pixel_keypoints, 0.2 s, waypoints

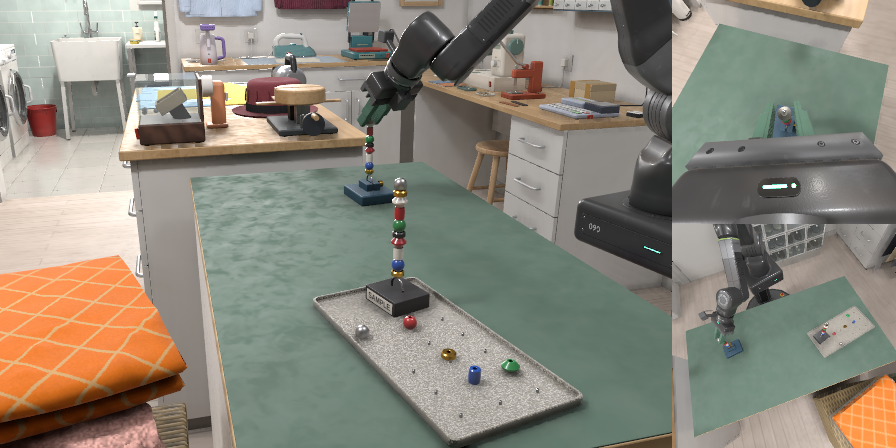R 70 -217 1309, -41 51 75, 79 -21 58, 26. Base. Camera 407, 0 -94 -34

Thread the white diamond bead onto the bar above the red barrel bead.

R561282501523344499542340502 B500500500
